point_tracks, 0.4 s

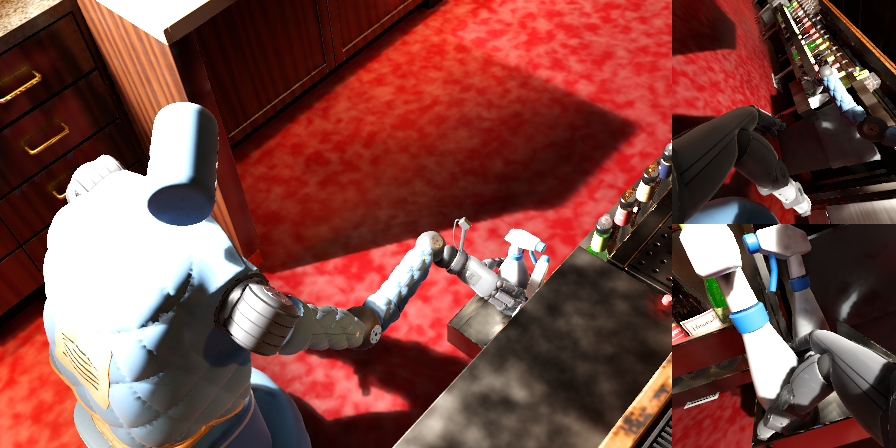R 425 134 1786, 82 10 56, 34 71 -62, 96, tips 17 -13 122, 29 106 124, 6 107 125, -18 107 121. L -220 187 1878, 48 64 -60, -87 24 -43, 96, tips 17 13 122, 29 -106 123, 6 -107 125, -18 -107 121. Camera 1626, -11 -62 -78
0: (476.4, 276.1, 1.719)
1: (500.7, 261.0, 1.822)
2: (524.1, 297.6, 1.750)
3: (0.017, -0.013, 0.122)
4: (0.029, 0.106, 0.124)
5: (0.006, 0.107, 0.125)
6: (-0.018, 0.107, 0.121)
10: (229.5, 264.8, 1.950)
11: (226.6, 303.4, 1.853)
12: (268.9, 290.5, 1.903)
13: (0.017, 0.013, 0.122)
14: (0.029, -0.106, 0.123)
15: (0.006, -0.107, 0.125)
16: (-0.018, -0.107, 0.121)

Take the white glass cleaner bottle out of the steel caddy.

0: (476.9, 275.9, 1.721)
1: (502.3, 262.5, 1.820)
2: (523.5, 295.4, 1.756)
3: (0.017, -0.002, 0.124)
4: (0.028, 0.097, 0.124)
5: (0.006, 0.098, 0.125)
6: (-0.018, 0.097, 0.121)
10: (229.4, 264.9, 1.950)
11: (226.6, 303.5, 1.853)
12: (268.8, 290.6, 1.903)
